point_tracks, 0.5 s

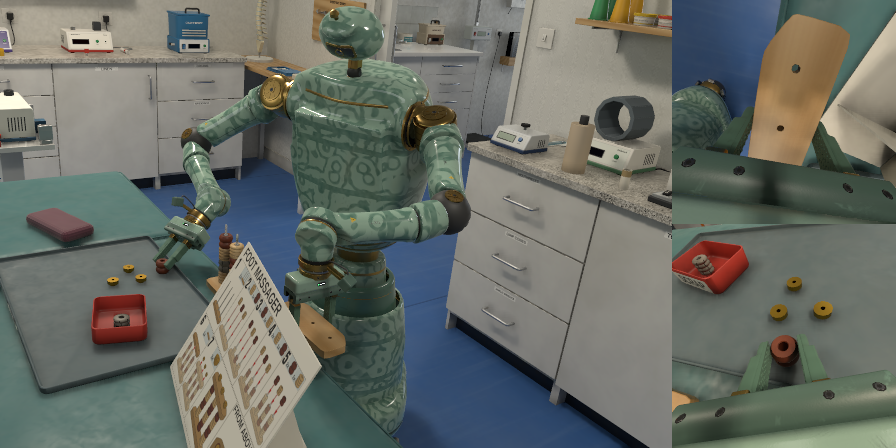R -439 95 1635, -53 74 -42, -81 -30 50, 32. L -50 205 1291, -8 93 37, -83 14 -54, 68. Base. Camera 1463, 8 -92 -37
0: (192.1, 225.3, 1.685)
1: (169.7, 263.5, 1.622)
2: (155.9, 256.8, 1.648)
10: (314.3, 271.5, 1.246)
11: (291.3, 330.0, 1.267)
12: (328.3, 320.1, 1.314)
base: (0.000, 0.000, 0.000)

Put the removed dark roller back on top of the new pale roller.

0: (198.5, 204.5, 1.645)
1: (176.5, 243.0, 1.583)
2: (163.3, 237.4, 1.605)
10: (314.4, 271.3, 1.246)
11: (292.4, 329.6, 1.268)
12: (327.5, 320.1, 1.313)
